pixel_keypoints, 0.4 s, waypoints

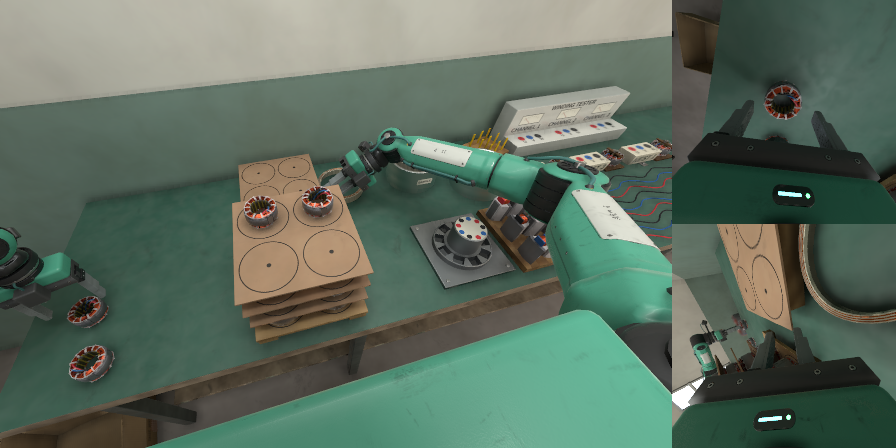R -15 -92 765, -79 54 29, 55 41 73, 28. L -552 164 567, 0 65 76, 86 -39 33, 86. Base. Head -16 50. Camera 609, 0 -64 -77

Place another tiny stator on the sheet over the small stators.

R528413500 L209590573280611559226647564 B500500500
